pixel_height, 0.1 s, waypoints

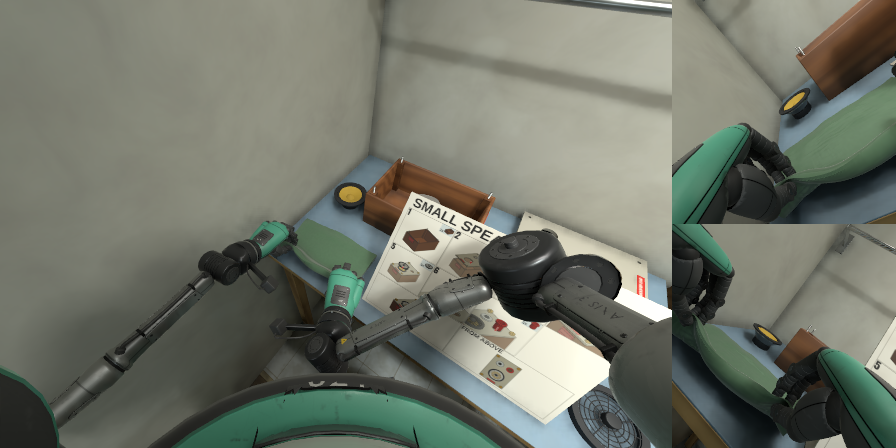R 8 580 279, 10 83 54, 21 -55 81, 0, tips 17 41 123, 23 57 125, 5 55 124, -10 43 56, -22 42 51. L -130 576 381, 21 91 35, -48 41 -78, 2, tips 15 -39 123, 21 -56 125, 5 -56 125, -12 -52 121, -28 -51 109. Base. Head 0 50. Camera 625, -1 79 62, 100 1 0

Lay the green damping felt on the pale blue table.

R337284036499500500500t502523489i498488495m500490495r500500500l500500500 L287249039500499500499t504477489i499515494m500508497r500501499l500500500 B500500500 E499498
